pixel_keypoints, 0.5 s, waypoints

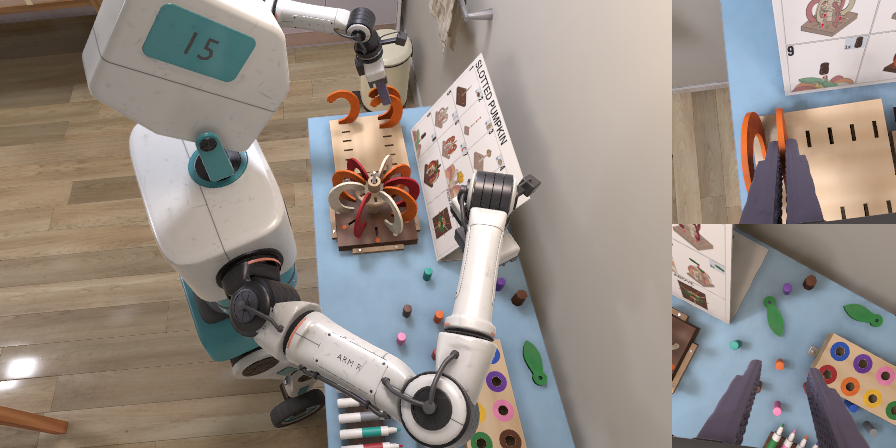R 267 69 903, 18 43 88, 41 78 -47, 47. L 140 -352 1332, 31 45 84, 10 86 -49, 5. Base. Camera 1138, -6 -49 -87

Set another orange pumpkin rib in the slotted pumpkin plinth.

L538237436549290444548283441 B500500500
